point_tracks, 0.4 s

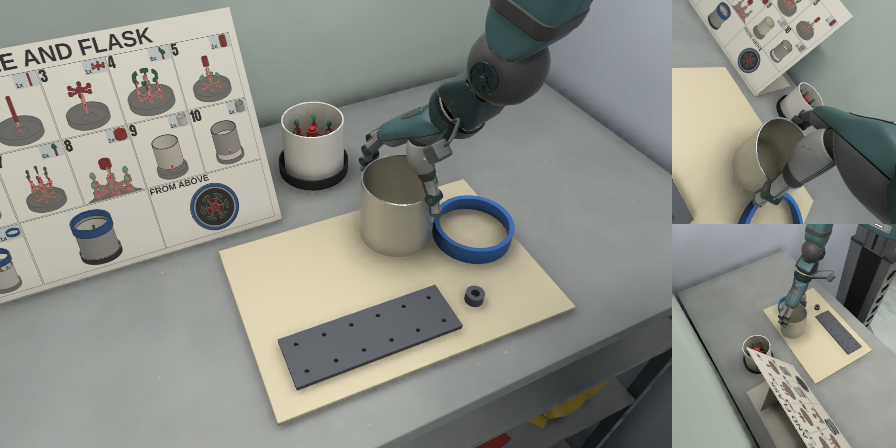R 90 -46 710, 6 74 67, -65 -48 59, 96, tips 15 -6 124, 21 115 118, 4 115 120. Base. Camera 573, -1 -70 -72
0: (406.0, 108.0, 0.629)
1: (436.8, 208.6, 0.676)
2: (373.0, 169.6, 0.744)
3: (0.015, -0.006, 0.124)
4: (0.021, 0.115, 0.118)
5: (0.004, 0.115, 0.120)
base: (0.000, 0.000, 0.000)

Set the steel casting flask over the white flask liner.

0: (406.3, 108.4, 0.629)
1: (435.2, 207.8, 0.677)
2: (374.9, 171.1, 0.742)
3: (0.016, 0.010, 0.126)
4: (0.021, 0.105, 0.121)
5: (0.004, 0.107, 0.122)
